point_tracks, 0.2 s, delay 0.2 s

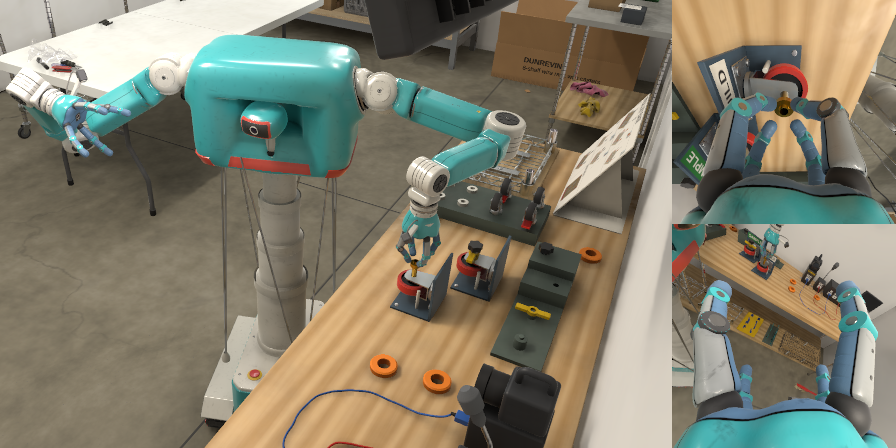R -521 -207 1460, 87 49 -9, -45 70 -55, 126, tips 0 -73 123, 72 0 123, 0 72 123, -72 0 123. L 185 75 1483, -4 82 57, -96 13 -26, 27, tips 0 19 124, 20 0 123, 0 -21 123, -20 0 123. Base. Camera 1012, 3 -83 -56
0: (60.6, 106.1, 1.470)
1: (125.1, 111.8, 1.500)
2: (83.1, 152.0, 1.419)
3: (0.000, -0.073, 0.123)
4: (0.072, 0.000, 0.123)
5: (0.000, 0.072, 0.123)
6: (-0.072, 0.000, 0.123)
10: (421.8, 212.3, 1.415)
11: (406.3, 257.1, 1.477)
12: (425.1, 254.2, 1.489)
13: (0.000, 0.019, 0.124)
14: (0.020, 0.000, 0.123)
15: (0.000, -0.021, 0.123)
16: (-0.020, 0.000, 0.123)
base: (0.000, 0.000, 0.000)

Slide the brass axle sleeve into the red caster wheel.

0: (60.6, 106.1, 1.470)
1: (125.0, 111.9, 1.500)
2: (83.0, 152.0, 1.419)
10: (421.8, 212.4, 1.415)
11: (409.4, 256.7, 1.479)
12: (421.9, 254.7, 1.487)
13: (0.000, 0.010, 0.124)
14: (0.013, 0.000, 0.123)
15: (0.000, -0.013, 0.123)
16: (-0.012, 0.000, 0.123)
